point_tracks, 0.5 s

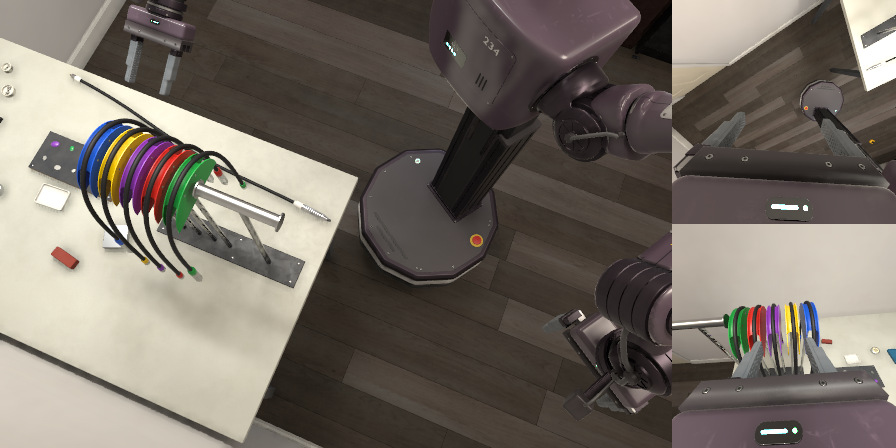R -344 -260 1015, -32 90 28, -93 -36 10, 60. L 344 196 784, 0 28 96, -54 -81 24, 110. Base. Camera 2220, 0 -28 -96
0: (162.7, 14.9, 0.981)
1: (166.8, 88.4, 1.010)
2: (127.7, 73.6, 1.019)
10: (619.8, 357.6, 0.668)
11: (549.0, 322.5, 0.799)
12: (608.1, 402.1, 0.768)
base: (0.000, 0.000, 0.000)

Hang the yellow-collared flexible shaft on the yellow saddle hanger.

done
